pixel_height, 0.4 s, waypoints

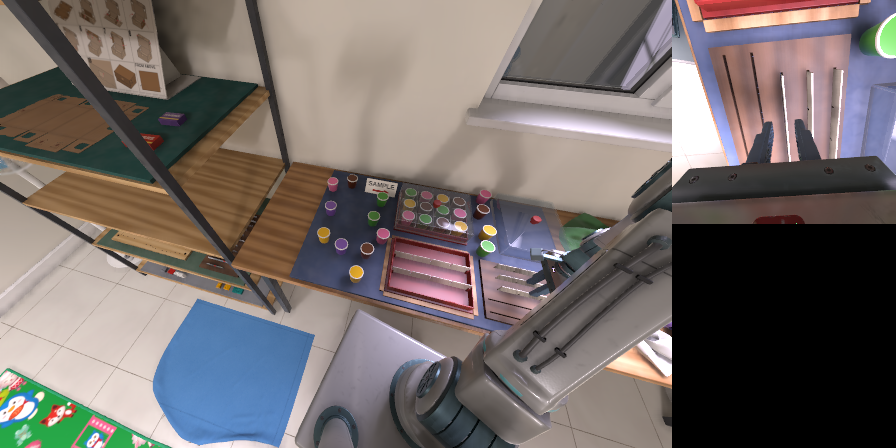R 575 632 237, 0 100 0, 27 0 96, 26. Base. Camera 724, 0 81 59, 100 0 0

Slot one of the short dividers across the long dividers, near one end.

R538289081500500499500 B500500500
